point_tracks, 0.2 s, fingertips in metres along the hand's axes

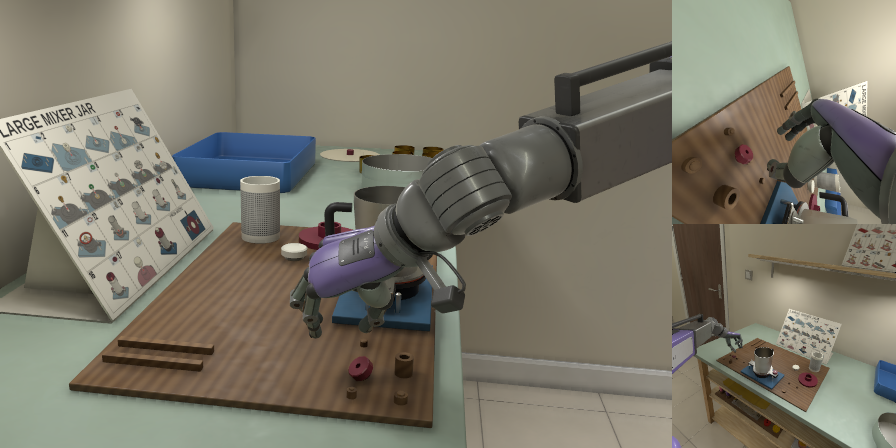R 5 111 762, 0 67 75, -100 -2 1, 40, tips 15 20 122, 24 76 123, 6 75 123, -9 31 78, -18 33 70. Base. Camera 406, 2 -95 -30
0: (340.9, 254.4, 0.673)
1: (366.7, 322.4, 0.762)
2: (312.9, 321.0, 0.763)
3 thumb: (0.015, 0.020, 0.122)
4 index: (0.024, 0.076, 0.123)
5 middle: (0.006, 0.075, 0.123)
6 ring: (-0.009, 0.031, 0.078)
7 little: (-0.018, 0.033, 0.070)
base: (0.000, 0.000, 0.000)

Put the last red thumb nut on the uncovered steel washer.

0: (322.6, 277.4, 0.668)
1: (357.4, 345.0, 0.753)
2: (303.6, 340.6, 0.761)
4 index: (0.024, 0.076, 0.122)
6 ring: (-0.009, 0.031, 0.077)
7 little: (-0.018, 0.033, 0.069)
